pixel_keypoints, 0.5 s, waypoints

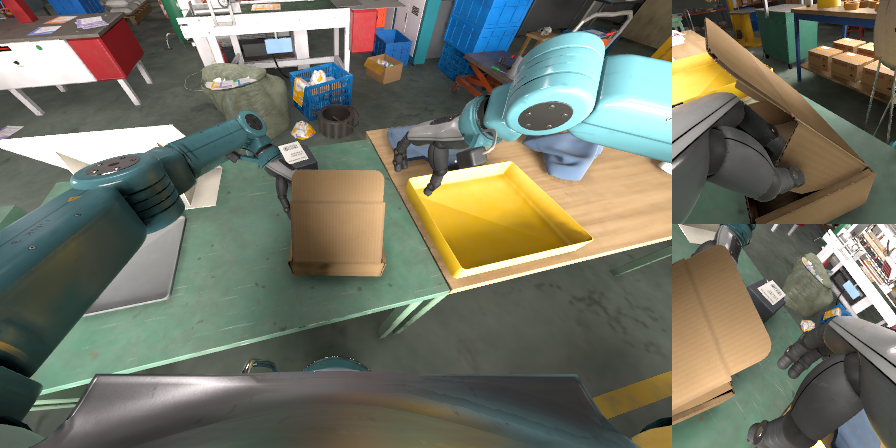R 152 -92 434, 0 58 82, -52 -70 49, 62, tips 15 8 124, 21 85 125, 4 85 125. L -102 -24 563, 0 94 33, -100 -2 6, 0, tips 15 -38 124, 21 -52 125, 4 -52 125. Base. Head 0 54. Camera 1379, 0 -58 -81

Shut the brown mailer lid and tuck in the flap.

R538354494535466482524418506t500500499i500500500m500500500 L456411501455484501463485501t499489496i500507497m500499500 B500500500 E499500
